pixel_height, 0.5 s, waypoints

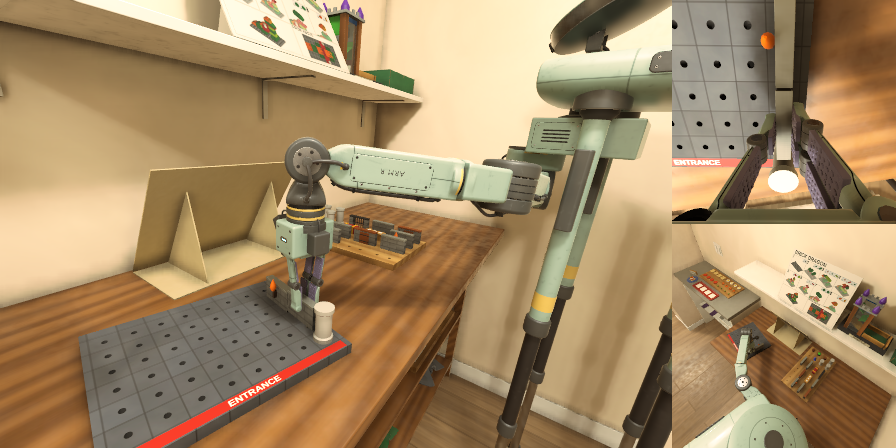R -43 290 496, 0 100 0, 75 0 67, 14. Base. Camera 355, 2 28 96, 100 -6 0

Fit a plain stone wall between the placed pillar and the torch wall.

R302301057500500500510 B500500500
